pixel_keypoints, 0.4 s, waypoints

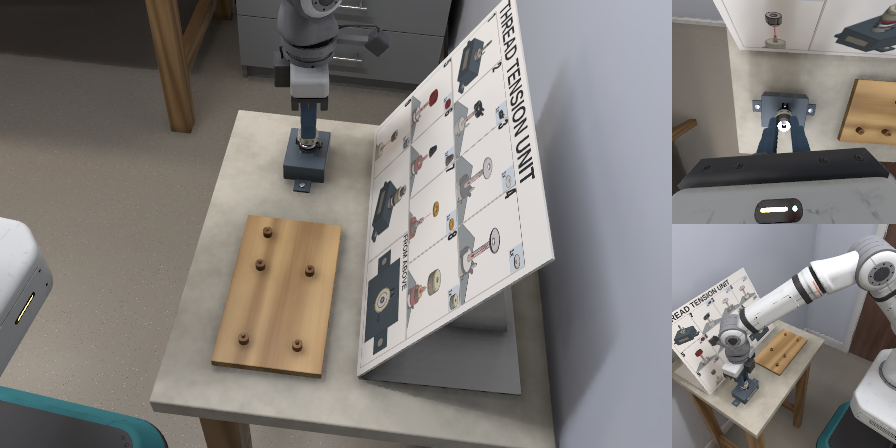R -39 -141 939, -4 63 78, 5 78 -62, 17. Camera 718, 5 -63 -78

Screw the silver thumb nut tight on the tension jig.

R471246499476345492465354508
